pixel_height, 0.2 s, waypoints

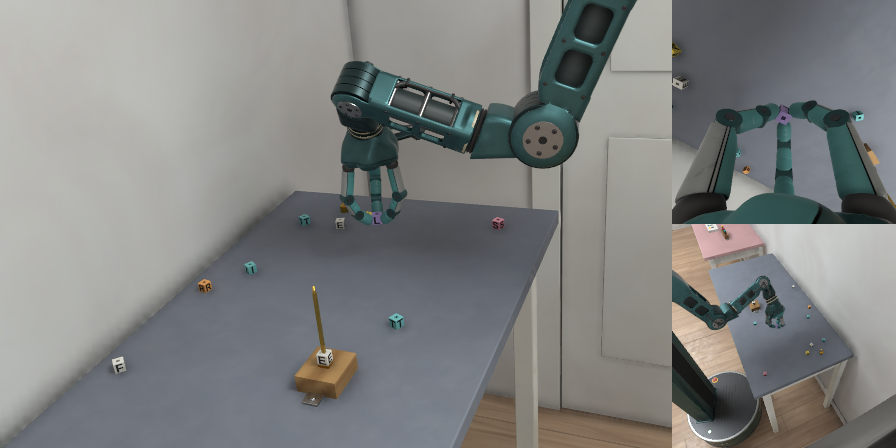R 0 537 1140, 0 100 1, -9 1 -100, 15, tips 0 -15 152, 14 8 152, -14 8 152. Camera 644, -5 43 90, 99 12 0

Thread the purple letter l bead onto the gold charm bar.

R365216129499470500485t500504498i494496497m506496497
